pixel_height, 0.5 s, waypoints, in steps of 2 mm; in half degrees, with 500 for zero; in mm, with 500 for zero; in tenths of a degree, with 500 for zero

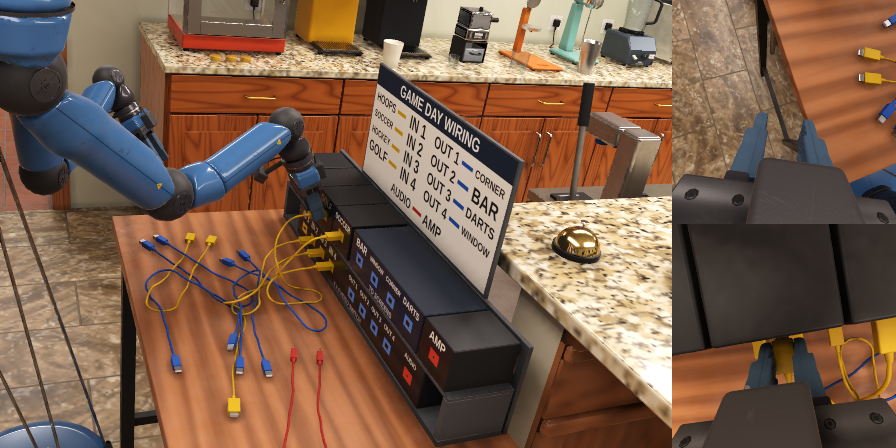R 53 713 1486, 39 91 14, 36 -1 -93, 21. L -348 740 1731, 59 81 -8, -10 -2 -99, 34. Base. Camera 1662, 6 44 89, 99 -14 0

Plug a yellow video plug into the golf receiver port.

R323210474501500499496 L159158461500500500500 B500500500
